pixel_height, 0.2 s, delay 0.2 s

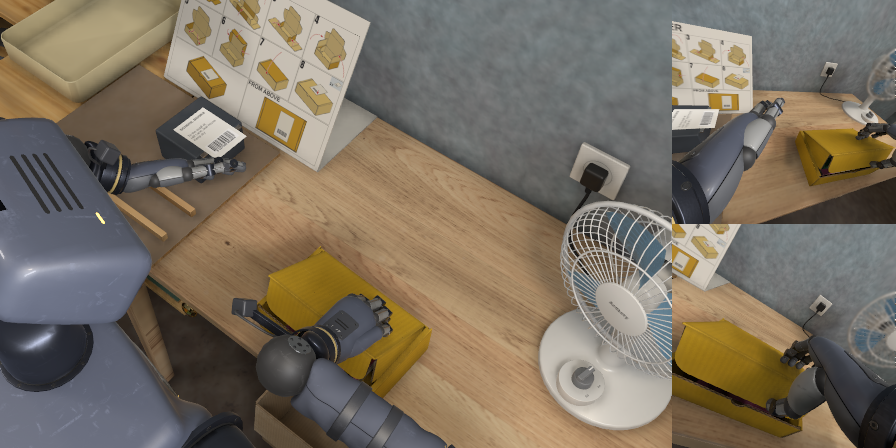R 24 1000 545, 10 96 25, 67 -25 70, 60, tips 15 8 125, 21 81 125, 4 85 125, -12 88 122, -28 81 109. L -192 929 705, 59 67 -44, -59 -1 -80, 29, tips 56 -104 74, 27 -143 96, 4 -154 102, -17 -145 97, -40 -122 85. Base. Camera 1116, 0 80 60, 100 -1 0

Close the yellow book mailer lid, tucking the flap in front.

R346338101506501496485t500505500i500499500m500498500r500501500l500500500 L205216187500500500500t500500500m501501499r500500500l500500501 B500500500
